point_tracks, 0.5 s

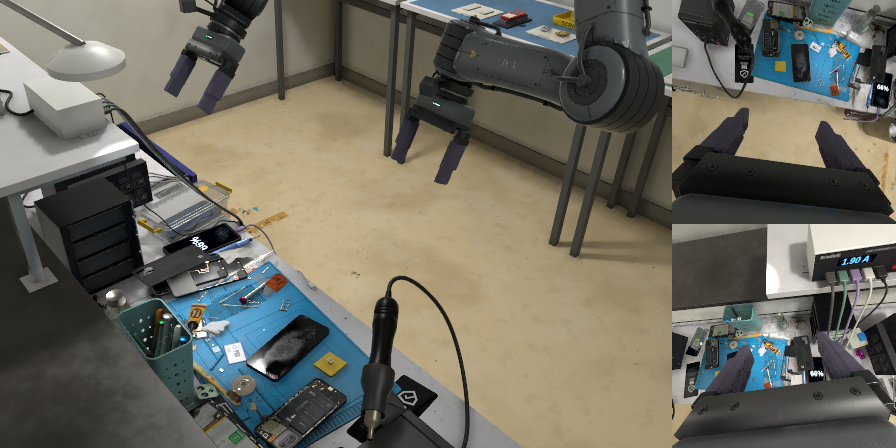R -264 -230 1215, -48 87 0, -72 -40 56, 89. L 148 -103 1176, -36 90 26, -65 -44 63, 94. Base. Camera 910, 1 -82 -57
0: (220.8, 37.0, 1.215)
1: (207.3, 104.5, 1.184)
2: (170.8, 86.5, 1.246)
10: (447.1, 99.1, 1.144)
11: (396.7, 152.0, 1.211)
12: (444.1, 177.1, 1.140)
base: (0.000, 0.000, 0.000)

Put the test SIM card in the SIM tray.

0: (270.8, 61.9, 1.134)
1: (264.7, 138.4, 1.115)
2: (221.6, 117.3, 1.180)
10: (447.1, 99.2, 1.144)
11: (396.6, 152.0, 1.211)
12: (444.0, 177.2, 1.140)
base: (0.000, 0.000, 0.001)
